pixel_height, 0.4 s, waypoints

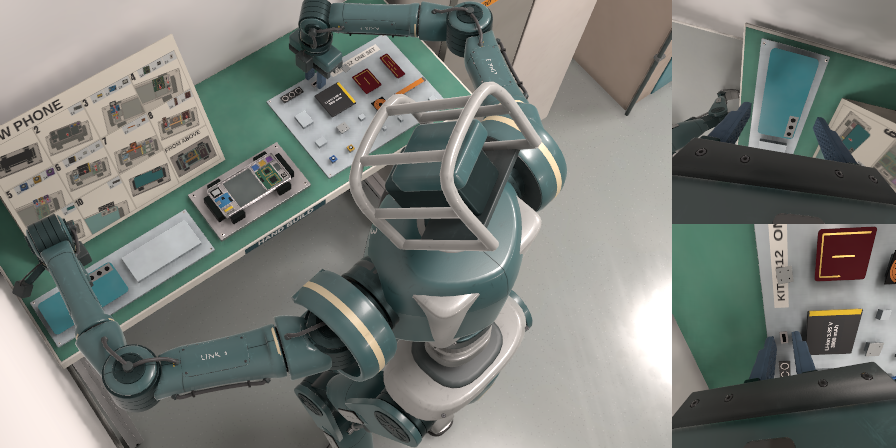R 17 1703 1187, 2 100 0, 73 -1 -68, 23. L -423 1648 678, 0 100 0, -59 0 80, 88. Base. Camera 1725, 3 90 44, 100 -4 0

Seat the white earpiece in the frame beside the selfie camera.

R315078020500503500496
